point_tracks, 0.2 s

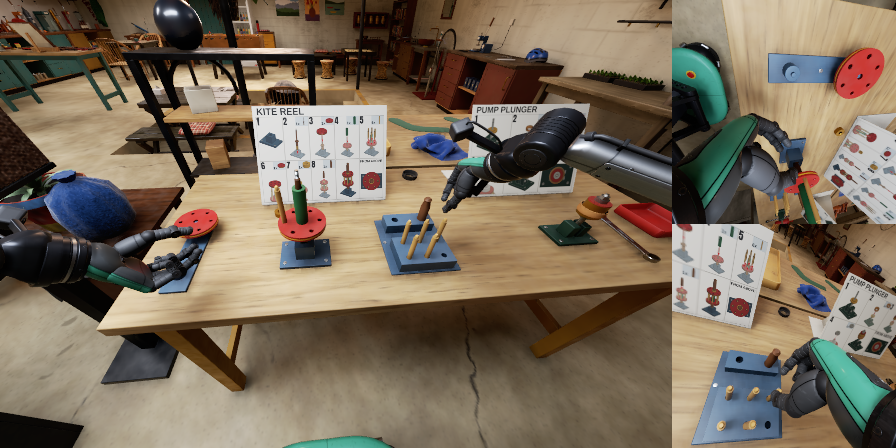R 250 -51 506, -22 68 70, 27 -65 71, 15, tips 15 26 124, 15 67 125, 7 43 74, -10 40 66, -21 39 60. L -277 34 421, 66 -39 64, 11 -79 -60, 32, tips 15 -24 124, 24 -70 126, 6 -71 125, -10 -40 66, -22 -39 59. Base. Head -5 32. Camera 1247, 2 -73 -68
0: (481.6, 152.8, 0.422)
1: (446.3, 205.1, 0.494)
2: (445.0, 196.2, 0.519)
3: (0.015, 0.026, 0.124)
4: (0.015, 0.067, 0.125)
5: (0.007, 0.043, 0.074)
6: (-0.010, 0.040, 0.066)
7: (-0.021, 0.039, 0.060)
10: (103.2, 275.6, 0.344)
11: (183.7, 230.5, 0.405)
12: (191.5, 251.0, 0.436)
13: (0.015, -0.024, 0.124)
14: (0.024, -0.070, 0.126)
15: (0.006, -0.071, 0.125)
16: (-0.010, -0.040, 0.066)
17: (-0.022, -0.039, 0.059)
base: (0.000, 0.000, 0.000)
head: (-0.087, 0.560)

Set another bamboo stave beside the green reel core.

0: (483.3, 167.2, 0.442)
1: (448.8, 215.2, 0.514)
2: (448.1, 206.2, 0.539)
3: (0.015, 0.025, 0.124)
10: (103.2, 275.6, 0.345)
11: (183.7, 230.5, 0.406)
12: (191.5, 251.0, 0.437)
13: (0.016, -0.024, 0.124)
15: (0.006, -0.070, 0.125)
16: (-0.010, -0.040, 0.065)
head: (-0.084, 0.558)
